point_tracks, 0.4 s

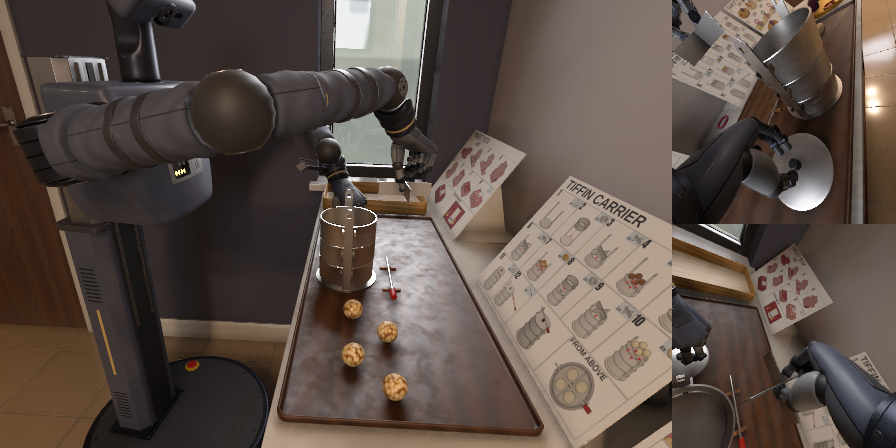R 149 -84 780, -2 92 39, 74 -25 63, 0, tips 15 39 124, 17 57 125, 7 45 63, -10 42 56, -22 42 51. L 25 17 993, -3 92 39, -62 -32 72, 30, tips 15 -25 124, 24 -69 125, 6 -69 126, -10 -40 66, -21 -39 59. Base. Camera 454, 3 -92 -39
0: (410.2, 126.4, 0.734)
1: (401.4, 184.6, 0.774)
2: (407.2, 182.9, 0.787)
3: (0.015, 0.039, 0.124)
4: (0.017, 0.057, 0.125)
5: (0.007, 0.045, 0.063)
6: (-0.010, 0.042, 0.056)
7: (-0.022, 0.042, 0.051)
10: (346.0, 186.9, 0.947)
11: (338.6, 226.1, 1.011)
12: (350.1, 232.2, 0.975)
13: (0.015, -0.025, 0.124)
14: (0.024, -0.069, 0.125)
15: (0.006, -0.069, 0.126)
16: (-0.010, -0.040, 0.066)
17: (-0.021, -0.039, 0.059)
base: (0.000, 0.000, 0.000)

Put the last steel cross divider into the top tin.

0: (362.1, 137.0, 0.734)
1: (355.3, 194.5, 0.774)
2: (361.8, 192.8, 0.787)
3: (0.017, 0.054, 0.118)
4: (0.019, 0.042, 0.119)
6: (-0.011, 0.042, 0.056)
10: (346.1, 187.0, 0.947)
11: (338.6, 226.2, 1.011)
12: (350.2, 232.3, 0.975)
13: (0.015, -0.024, 0.124)
